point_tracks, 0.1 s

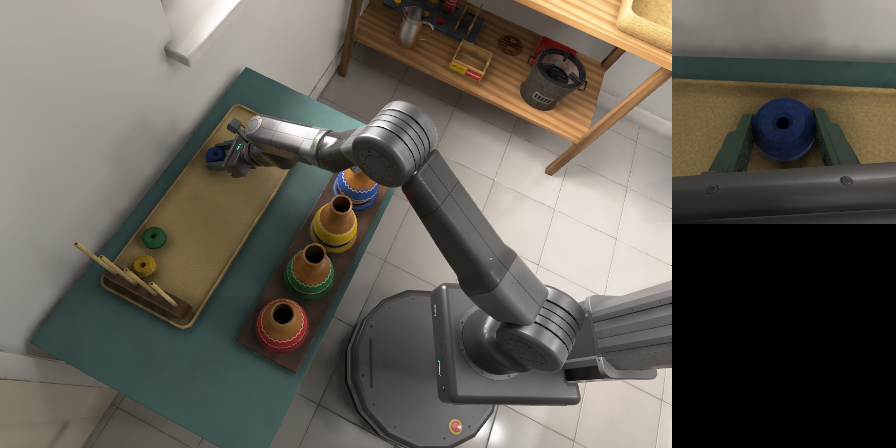R -307 -172 1083, -83 -1 56, 28 -87 41, 51. Base. Camera 991, 13 -38 -91
0: (248.5, 151.7, 1.016)
1: (209.3, 167.0, 1.069)
2: (220.4, 144.7, 1.097)
base: (0.000, 0.000, 0.000)

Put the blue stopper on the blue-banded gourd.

0: (249.0, 149.4, 1.005)
1: (210.2, 163.4, 1.060)
2: (219.9, 144.0, 1.085)
base: (0.000, 0.000, -0.001)
